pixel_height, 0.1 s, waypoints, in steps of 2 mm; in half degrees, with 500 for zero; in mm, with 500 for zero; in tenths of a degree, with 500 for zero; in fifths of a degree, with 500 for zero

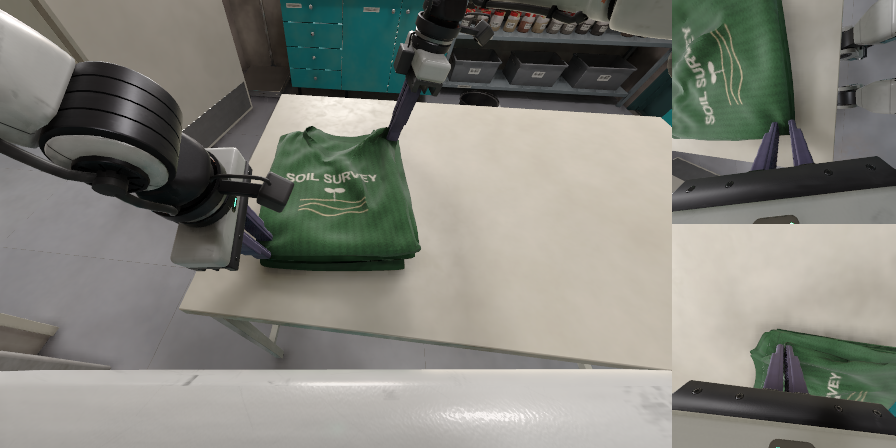R 126 323 473, -17 99 0, 0 0 -100, 4. L -121 345 201, 7 97 24, 0 24 -97, 19. Base. Head 0 55. Camera 1224, 0 82 58, 100 0 0

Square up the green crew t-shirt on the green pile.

R392132450499500501502 L262243439500500500493 B500500500 E500497
